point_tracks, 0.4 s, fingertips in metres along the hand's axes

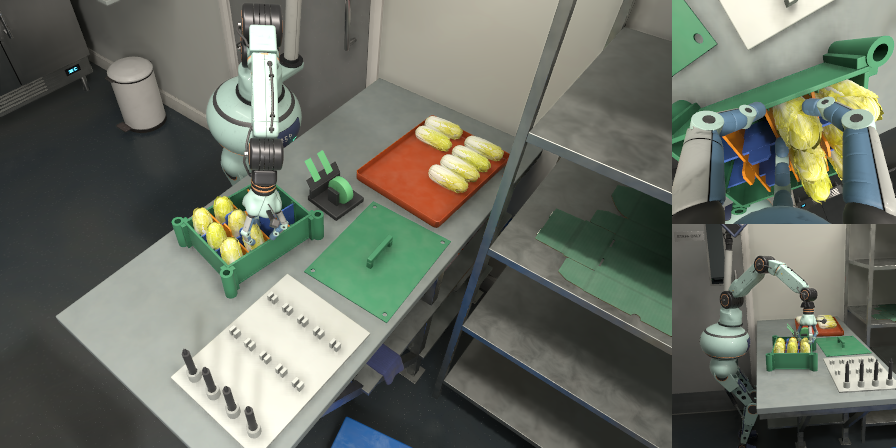R -196 24 1379, -14 73 67, -98 -17 -3, 50, tips 0 -32 145, 31 14 145, -30 14 145. Base. Camera 1152, 1 -67 -74
0: (261.7, 197.1, 1.299)
1: (272.6, 234.6, 1.380)
2: (245.9, 230.0, 1.378)
3 thumb: (0.000, -0.032, 0.145)
4 index: (0.031, 0.014, 0.145)
5 middle: (-0.030, 0.014, 0.145)
base: (0.000, 0.000, 0.000)

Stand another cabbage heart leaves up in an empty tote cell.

0: (262.0, 197.6, 1.299)
1: (275.1, 235.4, 1.380)
2: (244.3, 230.1, 1.378)
3 thumb: (0.000, -0.038, 0.146)
4 index: (0.034, 0.020, 0.147)
5 middle: (-0.033, 0.019, 0.147)
